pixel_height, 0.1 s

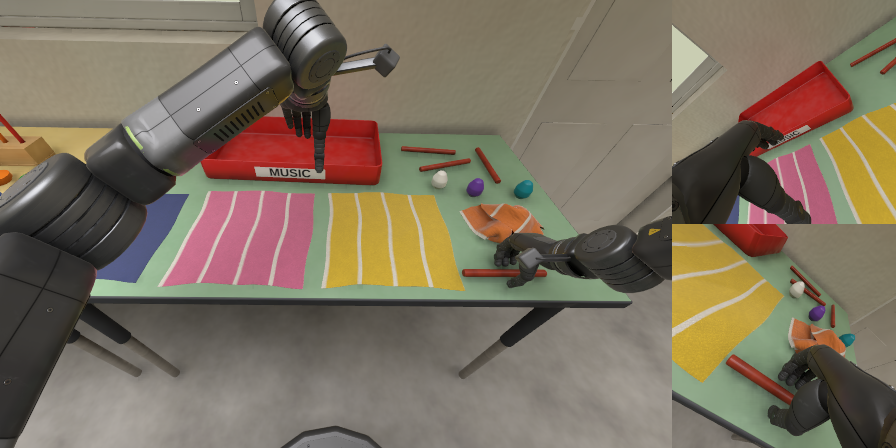R 375 492 325, 0 100 0, -1 0 100, 37, tips 15 21 124, 21 73 125, 4 73 126, -12 74 122, -28 76 109. L -33 279 455, 0 100 0, 15 0 -99, 96, tips 15 12 123, 21 -106 124, 4 -106 125, -13 -107 122, -28 -104 102. Base. Head -9 40. Camera 512, 1 73 68, 100 -2 0

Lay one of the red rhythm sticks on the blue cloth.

R505272016500500500501t500500500i500500500m500500500r500500500l500500500 L315147233500500500500
